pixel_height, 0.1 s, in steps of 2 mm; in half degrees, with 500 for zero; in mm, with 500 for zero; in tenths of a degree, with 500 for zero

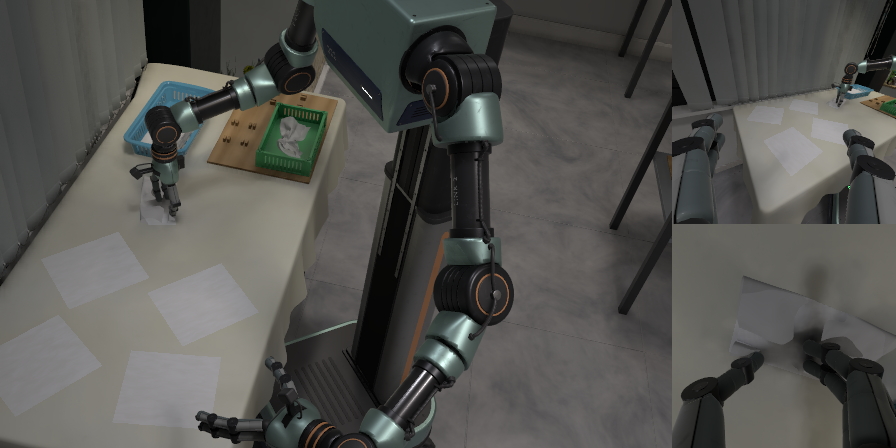R -278 1297 1406, 0 100 0, -51 0 86, 42, tips 0 -31 145, 12 28 146, -12 28 146. L -40 1037 696, -75 23 62, 63 -1 77, 126, tips 0 75 145, 12 -74 147, -12 -74 147. Base. Camera 2064, 7 68 73, 99 -11 0

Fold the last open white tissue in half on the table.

R167203383500500500513t500495500i500507500m500506500 L240392513500500500500 B500500500
